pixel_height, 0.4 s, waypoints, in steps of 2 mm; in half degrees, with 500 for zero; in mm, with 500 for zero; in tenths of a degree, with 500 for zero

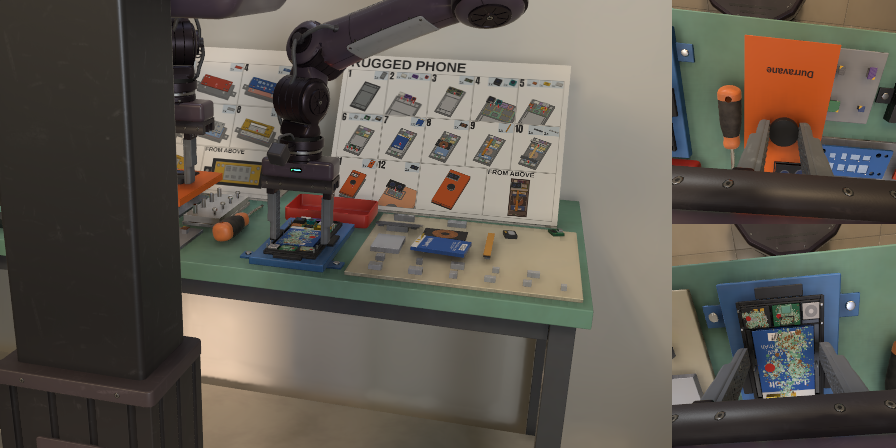R -46 401 1161, 0 100 0, -97 0 25, 71. L -246 331 1231, 0 100 0, -97 0 24, 28. Base. Camera 1283, 1 31 95, 100 -2 0

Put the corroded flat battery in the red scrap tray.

R299232441500500500460 L177174476500500500472 B500500500
